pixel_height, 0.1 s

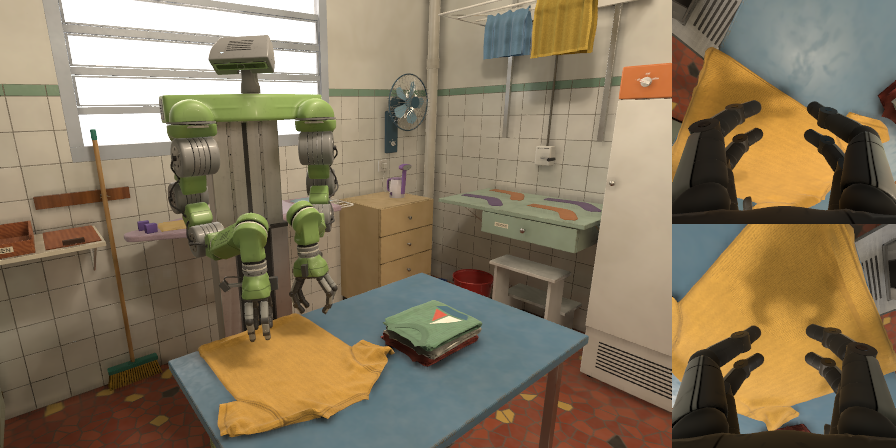R -202 527 945, 4 100 -8, -8 9 99, 50, tips 18 -33 147, 18 33 147, -18 33 146, -18 -33 146. L -70 522 1060, 9 99 -6, 95 -10 -29, 51, tips 19 33 146, 18 -33 146, -18 -33 146, -18 33 146. Base. Camera 599, -1 26 97, 100 2 0

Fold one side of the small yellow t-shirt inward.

R267325073503515499499t500500500i500501500m500500500r500500500 L320306079499482502501t500501500i500499500m500500500r500500500
